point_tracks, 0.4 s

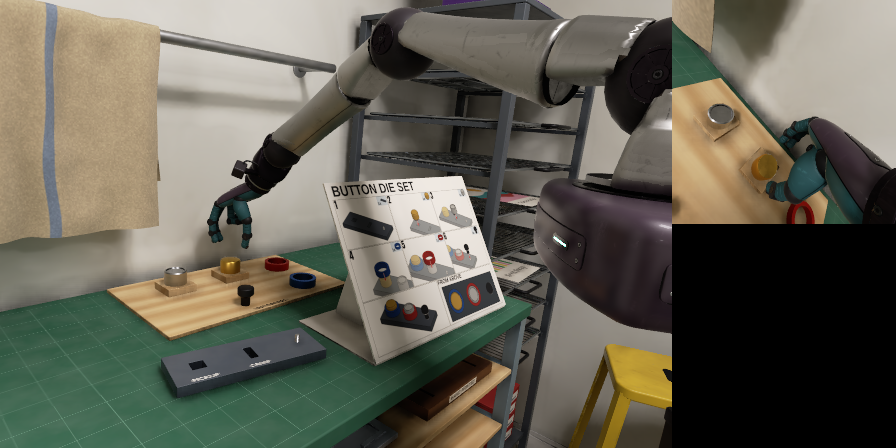R -232 34 1006, -7 97 22, -89 -16 43, 61, tips 15 9 124, 24 85 125, 6 85 125, -10 40 66, -21 39 60. Base. Camera 369, 7 -97 -22
0: (231.2, 184.3, 0.980)
1: (244.7, 241.6, 0.989)
2: (215.6, 235.0, 1.023)
3: (0.015, 0.009, 0.124)
4: (0.024, 0.085, 0.125)
5: (0.006, 0.085, 0.125)
6: (-0.010, 0.040, 0.066)
7: (-0.021, 0.039, 0.060)
base: (0.000, 0.000, 0.000)

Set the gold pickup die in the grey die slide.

0: (230.0, 188.9, 0.982)
1: (243.2, 246.1, 0.991)
2: (214.5, 239.2, 1.026)
4: (0.024, 0.084, 0.125)
